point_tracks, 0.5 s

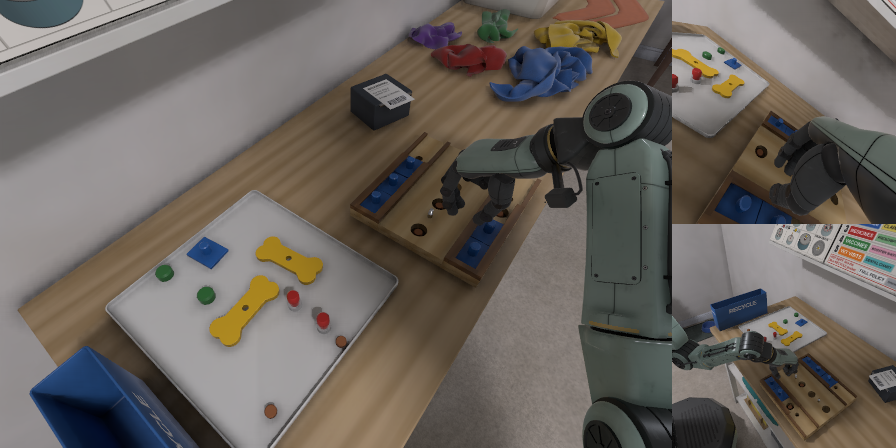R 231 -25 621, 3 62 78, -73 -52 44, 24, tips 19 34 149, 31 78 150, 8 78 150, -13 49 80. Base. Camera 573, -3 -63 -78
0: (488.1, 155.8, 0.528)
1: (478.8, 215.2, 0.612)
2: (456.1, 202.6, 0.631)
3: (0.019, 0.034, 0.149)
4: (0.031, 0.078, 0.150)
5: (0.008, 0.078, 0.150)
6: (-0.013, 0.049, 0.080)
base: (0.000, 0.000, 0.000)

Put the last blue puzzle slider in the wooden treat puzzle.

0: (406.8, 157.8, 0.523)
1: (409.3, 217.1, 0.607)
2: (387.4, 205.2, 0.626)
5: (0.008, 0.077, 0.150)
6: (-0.013, 0.049, 0.079)
